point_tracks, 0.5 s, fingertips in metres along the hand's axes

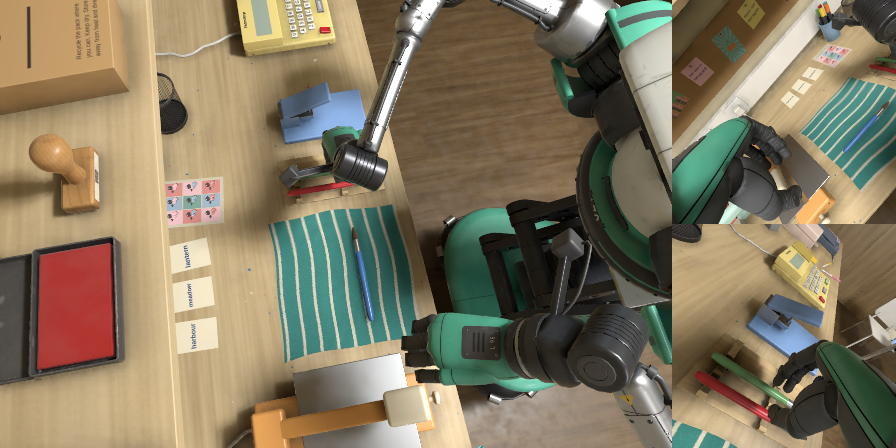R 0 -104 923, 0 36 93, -19 -92 35, 21, tips 15 29 125, 24 65 126, 6 65 126, -9 41 66, -21 39 59. L 137 150 624, -1 35 94, 99 11 -3, 33, tips 15 -23 124, 21 -71 125, 4 -71 125, -12 -72 122, -27 -74 109. Base. Camera 1651, 0 -35 -94
0: (335.1, 133.8, 0.811)
1: (337.2, 177.2, 0.915)
2: (333.1, 158.1, 0.930)
3 thumb: (0.015, 0.029, 0.125)
4 index: (0.024, 0.065, 0.126)
5 middle: (0.006, 0.065, 0.126)
6 ring: (-0.009, 0.041, 0.066)
7 little: (-0.021, 0.039, 0.059)
10: (467.3, 327.3, 0.512)
11: (464.0, 343.5, 0.623)
12: (421.9, 338.7, 0.625)
13 thumb: (0.015, -0.023, 0.124)
14 index: (0.021, -0.071, 0.125)
15 middle: (0.004, -0.071, 0.125)
16 ring: (-0.012, -0.072, 0.122)
17 little: (-0.027, -0.074, 0.109)
base: (0.000, 0.000, 0.000)

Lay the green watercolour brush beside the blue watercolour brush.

0: (322.6, 136.7, 0.847)
1: (326.1, 178.1, 0.952)
2: (322.2, 159.8, 0.966)
5 middle: (0.006, 0.064, 0.125)
7 little: (-0.021, 0.039, 0.058)
10: (466.7, 326.5, 0.512)
11: (463.6, 343.0, 0.624)
12: (421.5, 338.2, 0.625)
14 index: (0.021, -0.072, 0.125)
15 middle: (0.004, -0.072, 0.125)
